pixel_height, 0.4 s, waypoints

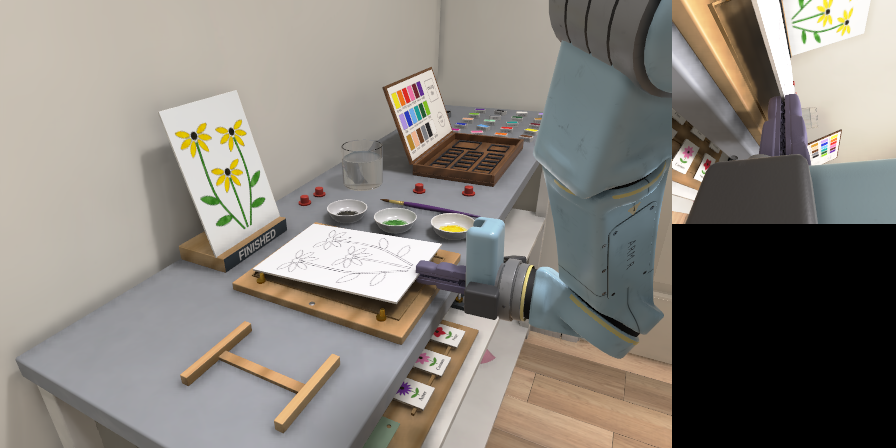R 97 320 509, -86 6 51, -5 -100 2, 2. Camera 355, -2 44 90, 100 5 0

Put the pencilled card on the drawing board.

R426276029500500500511
